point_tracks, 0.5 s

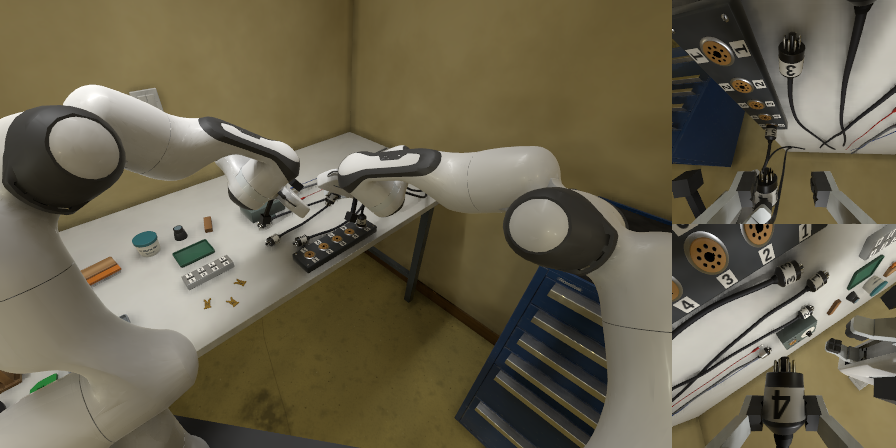R -7 -91 955, -68 25 69, -73 -16 -66, 31. L -107 -57 944, 57 43 70, -51 -48 71, 45. Camera 1528, 0 -79 -61
0: (361.8, 179.5, 0.872)
1: (339.0, 195.0, 0.972)
2: (326.5, 191.2, 0.938)
10: (271.1, 183.6, 0.861)
11: (295.0, 199.5, 0.968)
12: (304.2, 208.9, 0.921)

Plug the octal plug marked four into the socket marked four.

0: (370.6, 189.9, 0.869)
1: (350.1, 202.7, 0.973)
2: (344.9, 203.5, 0.962)
10: (271.1, 200.9, 0.899)
11: (290.2, 219.3, 1.005)
12: (299.2, 228.6, 0.958)
